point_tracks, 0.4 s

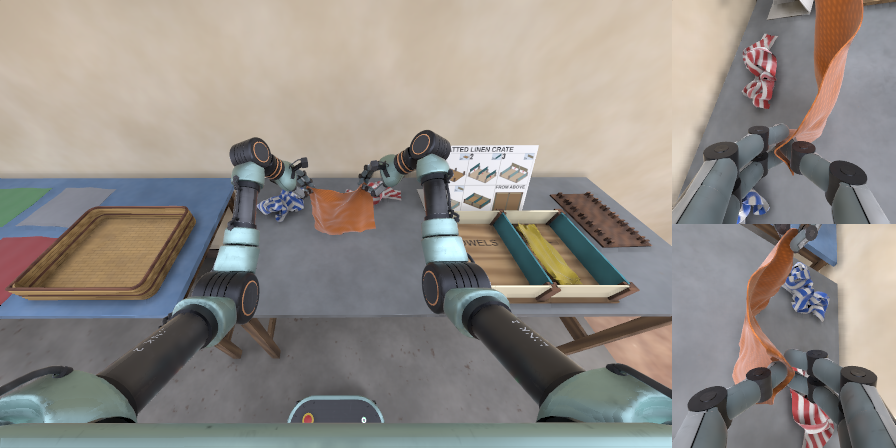R 91 -124 718, -56 23 79, -15 -97 17, 0, tips 0 -6 141, 12 8 144, -12 9 145. L -88 -113 727, 48 20 85, 21 92 -34, 0, tips 0 4 146, 12 -4 147, -12 -4 148. Base. Head 0 48. Camera 732, 0 -67 -74
0: (392.1, 168.3, 0.623)
1: (364.0, 187.1, 0.716)
2: (362.9, 181.2, 0.720)
3: (0.000, -0.006, 0.141)
4: (0.012, 0.008, 0.144)
5: (-0.012, 0.009, 0.145)
10: (282.7, 173.6, 0.625)
11: (308.3, 190.7, 0.724)
12: (307.3, 185.4, 0.731)
13: (0.000, 0.004, 0.146)
14: (0.012, -0.004, 0.147)
15: (-0.012, -0.004, 0.148)
base: (0.000, 0.000, 0.000)
head: (-0.001, 0.838)

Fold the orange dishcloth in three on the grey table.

0: (392.3, 169.1, 0.625)
1: (364.6, 188.1, 0.719)
2: (363.3, 182.3, 0.722)
3: (0.000, 0.014, 0.129)
4: (0.012, -0.009, 0.135)
5: (-0.012, -0.010, 0.135)
10: (283.9, 171.4, 0.622)
11: (308.0, 190.0, 0.722)
12: (307.6, 184.4, 0.728)
13: (0.000, -0.027, 0.125)
14: (0.012, 0.019, 0.133)
15: (-0.012, 0.023, 0.132)
